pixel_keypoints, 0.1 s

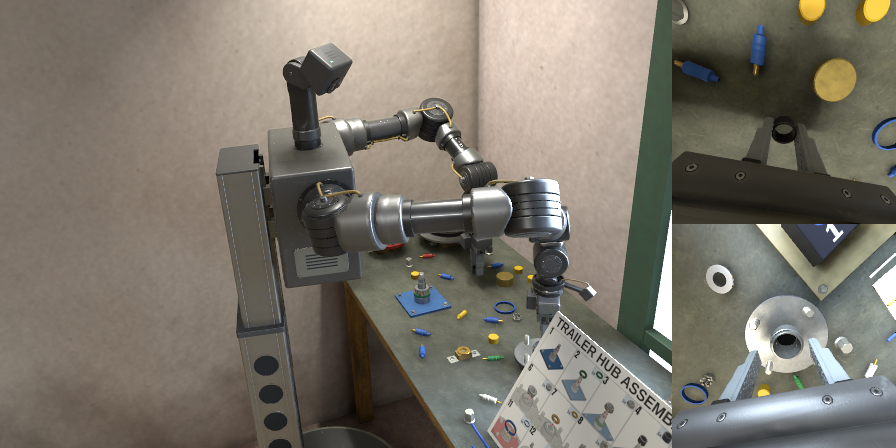R 484 258 1449, 9 90 42, -26 43 -86, 62. L 413 129 1831, 9 90 42, 18 40 -90, 28. Base. Camera 971, -9 -90 -43

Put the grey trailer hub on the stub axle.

R709598500 L627501480629562483624552479 B500500500
